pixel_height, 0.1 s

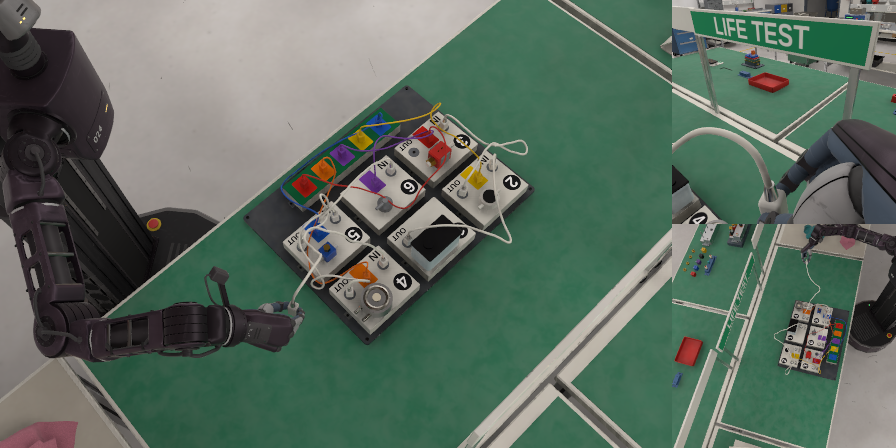R -134 1130 396, 30 75 58, 89 0 -45, 4, tips 13 27 104, 13 50 105, 5 38 53, -9 36 47, -19 35 43. Base. Camera 1486, -5 90 44, 100 5 0

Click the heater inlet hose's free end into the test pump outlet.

R292307361503501499496t503520492i504481491m500499500r500499500l500500500 B500500500
